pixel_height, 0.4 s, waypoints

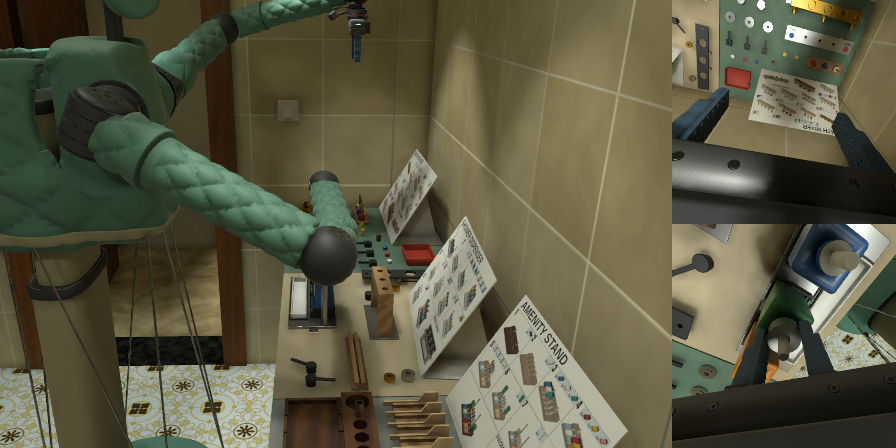R -29 682 1554, 0 100 0, -70 0 -71, 33. L 70 170 2070, 0 100 0, -4 0 100, 110. Base. Camera 835, 0 35 94, 100 -1 0

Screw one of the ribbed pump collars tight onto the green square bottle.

R322254153500508499469 L355056664 B500500500
